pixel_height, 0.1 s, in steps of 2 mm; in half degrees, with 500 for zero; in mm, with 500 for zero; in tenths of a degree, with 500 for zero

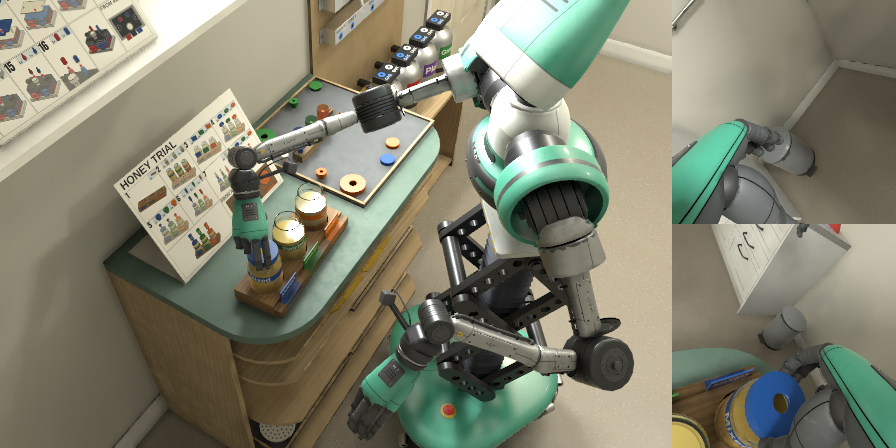R -176 1138 937, -1 100 0, 17 0 -99, 64, tips 15 8 125, 25 87 125, 6 87 125, -10 40 62, -21 39 56. L 71 1114 550, 1 100 -1, 79 0 61, 96, tips 15 12 123, 21 -106 124, 4 -106 125, -12 -107 122, -28 -104 102. Base. Camera 2083, 0 74 67, 100 1 0

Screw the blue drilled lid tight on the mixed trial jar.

R261251470500519500485t502528496i498483499m500485497r500500497l501500498 L377403485500500500500 B500500500
